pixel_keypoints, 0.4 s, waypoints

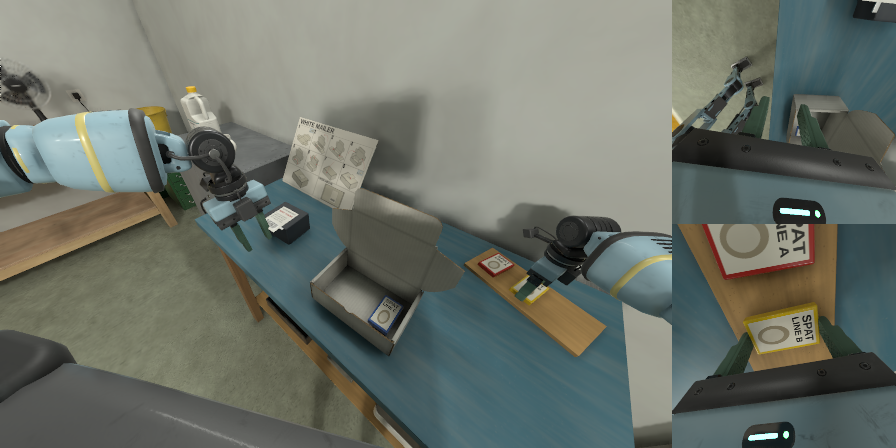R 536 175 614, 0 76 65, 87 -32 37, 89. L -179 35 510, 18 79 59, 72 -51 46, 40. Base. Camera 564, 0 -75 -66

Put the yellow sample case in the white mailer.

R729537422689597435706573430 L397453500 B500500500
